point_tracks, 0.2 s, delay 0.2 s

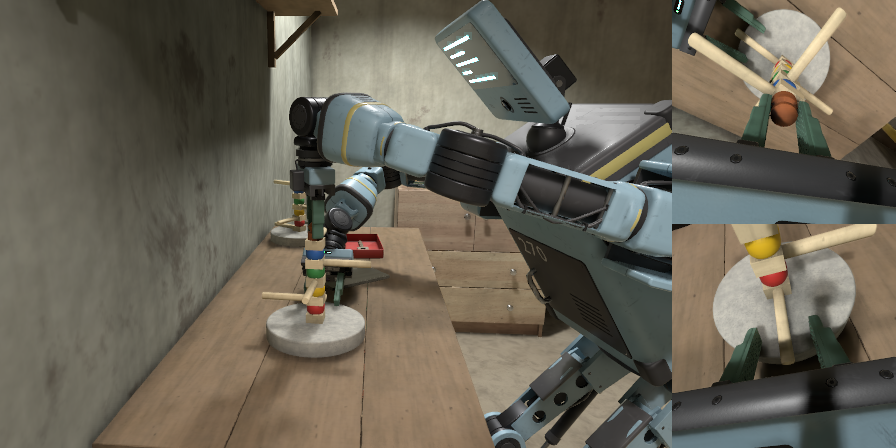R -30 156 1069, -12 72 -69, -99 -4 13, 53. L -39 11 953, 0 97 23, 27 22 -94, 28. Base. Camera 1225, 0 -97 -23
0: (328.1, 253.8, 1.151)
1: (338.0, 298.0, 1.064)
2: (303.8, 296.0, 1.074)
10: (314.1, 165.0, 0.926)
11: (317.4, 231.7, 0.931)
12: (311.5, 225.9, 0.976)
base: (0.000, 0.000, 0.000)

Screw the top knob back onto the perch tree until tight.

0: (328.4, 257.8, 1.153)
1: (338.5, 303.0, 1.068)
2: (304.3, 301.0, 1.078)
10: (313.3, 165.4, 0.927)
11: (309.0, 231.3, 0.937)
12: (318.6, 226.9, 0.971)
